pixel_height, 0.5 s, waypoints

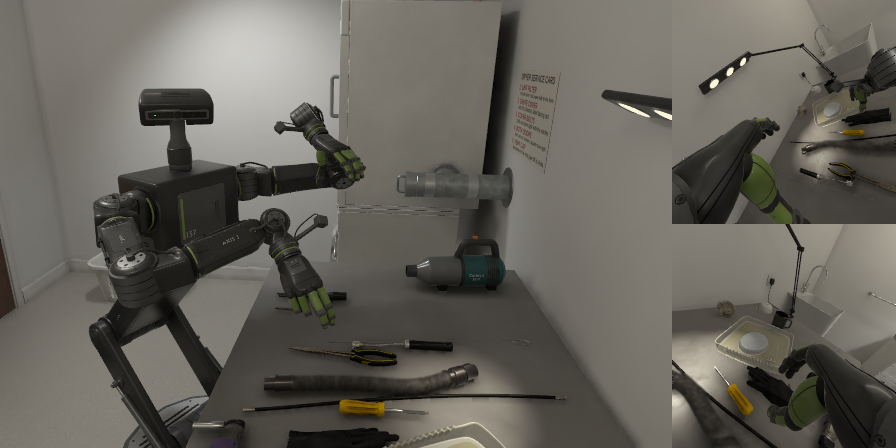R -18 517 906, 34 94 -6, 31 -17 -94, 48, tips 15 15 124, 23 79 125, 7 78 125, -10 40 66, -21 39 60. L 5 318 1255, 19 95 -24, -62 30 72, 96, tips 15 26 116, 21 -119 116, 4 -120 117, -12 -120 113, -28 -115 94. Base. Camera 747, 1 33 95, 100 -2 0

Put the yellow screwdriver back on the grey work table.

R270255352477440510499t500500500i500500500m500500500r500500500l500500500 L335182429t500500500r500501501l500498498 B500500500
